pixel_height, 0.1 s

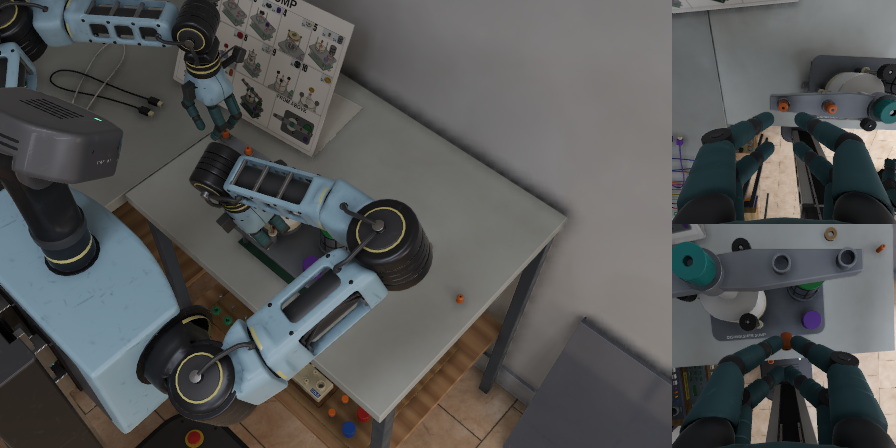R -123 1026 740, 23 95 21, 68 0 -73, 6, tips 19 -8 131, 19 14 132, -19 6 130, -19 -5 130. L -226 973 943, 0 100 0, 75 0 -66, 20, tips 19 19 131, 19 -18 131, -19 -18 131, -19 18 131. Base. Camera 1230, 0 81 59, 100 0 0

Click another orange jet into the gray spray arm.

R267219227488505514494t500509496i500485494m500491496r500509496 L214123257500500500501t500499500i500500500m500500500r500500500 B500500500
